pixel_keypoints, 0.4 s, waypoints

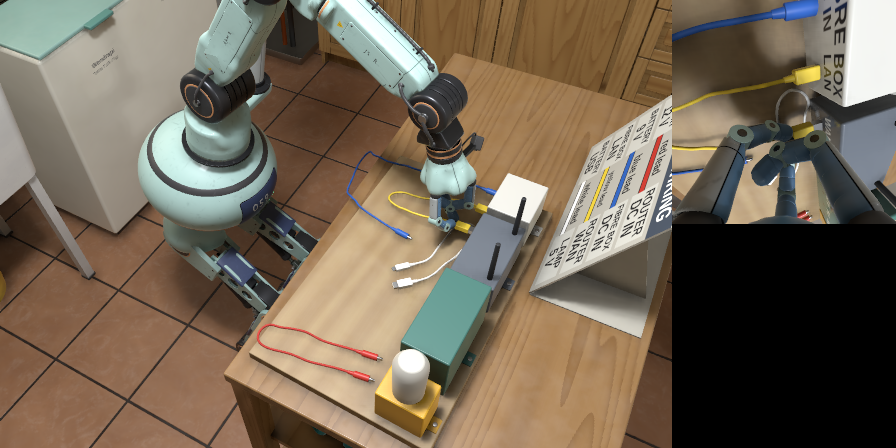R 218 -9 1195, 22 73 65, 28 59 -76, 10, tips 0 2 137, -18 -10 95, -11 12 137. Base. Camera 1825, -3 -65 -76

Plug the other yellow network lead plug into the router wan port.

R609418501614488499619499503t500511490i500500501m506490495 B500500500
